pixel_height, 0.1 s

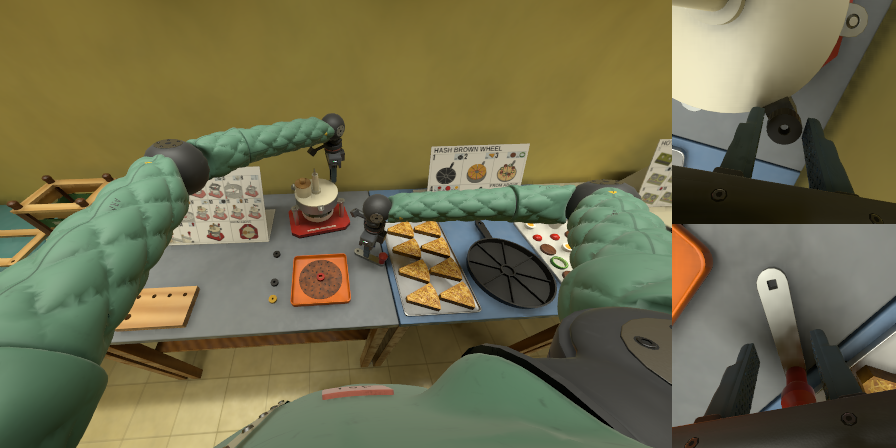R 124 680 486, 0 100 0, 52 0 86, 45. L -13 566 780, 0 100 0, -18 0 98, 34. Base. Head -14 47. Camera 739, 0 74 67, 100 0 0

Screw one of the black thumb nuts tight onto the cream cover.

R369248059 L332175173501444500500 B500500500
